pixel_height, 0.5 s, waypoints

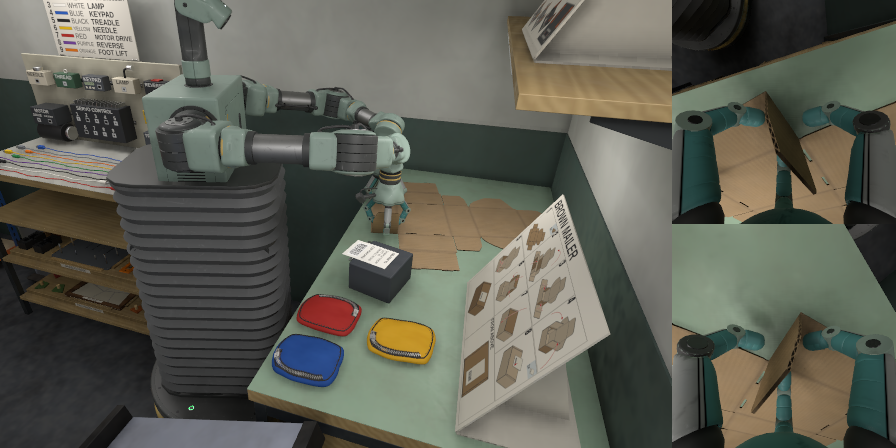R 150 628 1089, -1 100 0, 9 0 100, 46, tips 0 -32 132, 27 15 132, -27 15 132. L 165 631 1285, 0 100 0, 9 0 100, 45, tips 0 31 132, 27 -16 133, -27 -15 132. Base. Camera 645, 0 49 87, 100 -1 0

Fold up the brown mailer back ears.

R396209091503499499501t500500500i500501500m500501500 L387180082499499500501t500500500i500500500m500499500 B500500500
